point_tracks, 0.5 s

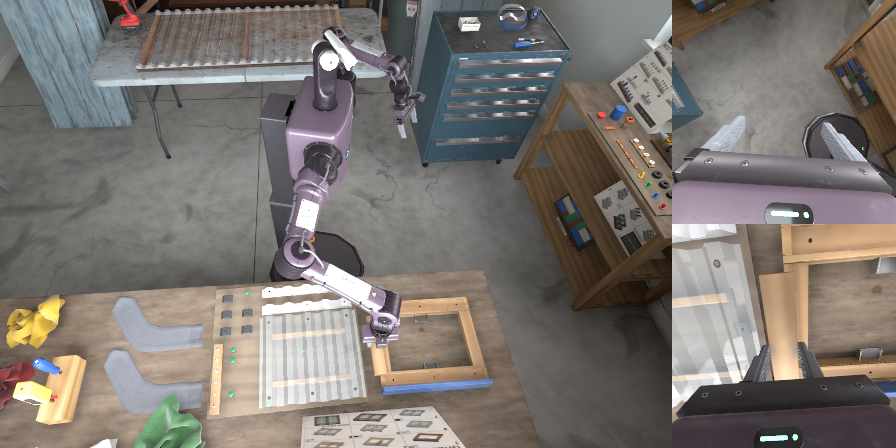R 134 391 1320, -2 57 82, 100 -6 7, 39. L 326 -431 1783, 31 69 66, -50 70 -50, 110. Base. Camera 1404, 2 -58 -82
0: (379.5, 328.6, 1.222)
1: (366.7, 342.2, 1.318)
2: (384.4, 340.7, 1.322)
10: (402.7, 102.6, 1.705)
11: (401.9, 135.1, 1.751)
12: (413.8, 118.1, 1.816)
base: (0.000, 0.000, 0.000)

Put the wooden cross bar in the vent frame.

0: (419.0, 320.8, 1.238)
1: (409.2, 334.7, 1.335)
2: (415.1, 334.3, 1.337)
10: (402.6, 102.6, 1.705)
11: (401.8, 135.1, 1.751)
12: (413.7, 118.1, 1.816)
